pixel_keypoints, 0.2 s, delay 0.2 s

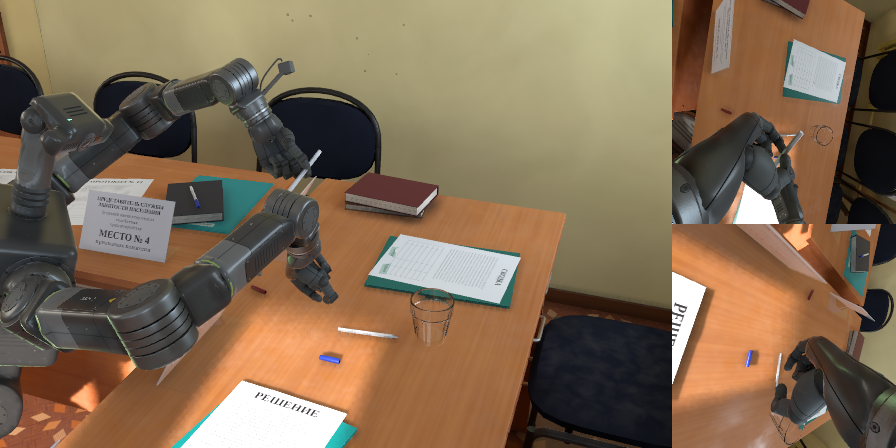R -16 141 1330, 59 75 29, -46 2 89, 12, tips 17 28 107, 18 66 108, 6 43 74, -10 40 66, -22 39 59. L -51 -95 1400, 62 69 -38, -7 -44 -90, 0, tips 19 -36 106, 19 -53 108, 7 -45 63, -10 -43 56, -22 -42 51. Camera 865, -1 -89 -46

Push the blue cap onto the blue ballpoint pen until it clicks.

R459550501493635500488627502t500500500i501500500m499500500r500500500l500500500 L436364500472419498473429502t501492496i501508495m500500500r500500500l501501501
